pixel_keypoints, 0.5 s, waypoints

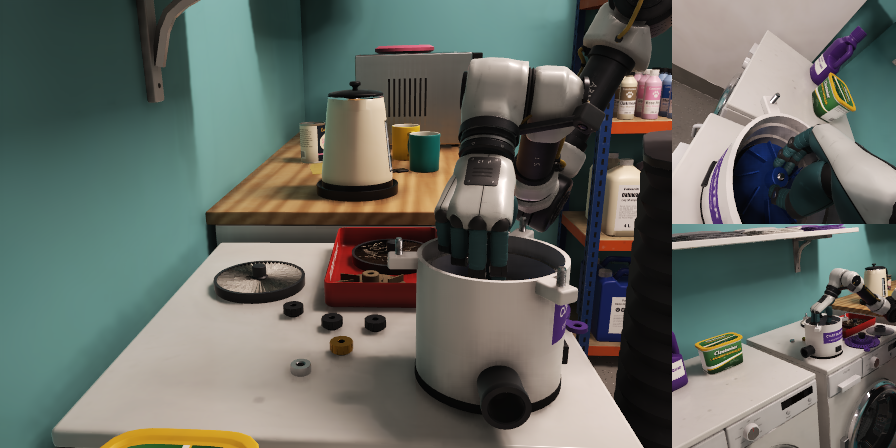R 164 66 626, 3 96 28, -35 27 -89, 19, tips 15 28 124, 24 62 126, 7 62 125, -10 43 56, -22 42 51. Base. Camera 354, -3 -96 -28

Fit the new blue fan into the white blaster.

R655446507651602496649614517t501514496i499494498m500492497r500500500l500500500 B500500500
